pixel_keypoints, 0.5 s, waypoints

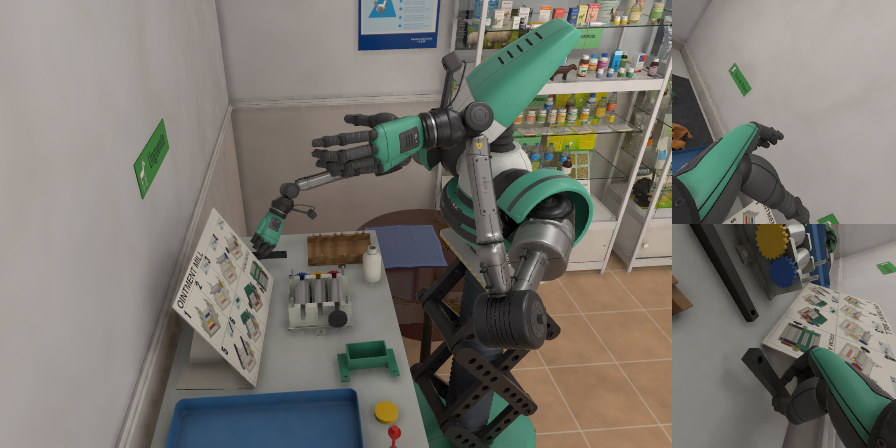R -241 94 1593, -56 66 51, 0 61 -79, 5, tips 15 32 124, 16 60 125, 6 45 63, -10 42 56, -22 42 51. L 0 -149 822, -89 -12 43, 43 -52 74, 96, tips 15 12 123, 21 -106 124, 4 -106 125, -13 -107 122, -28 -104 102. Base. Camera 986, -2 -84 -53

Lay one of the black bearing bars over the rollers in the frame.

R474504476453540473453545478t502519494i503481493m500500500r500501500l501499500 L569367500513342500483384500
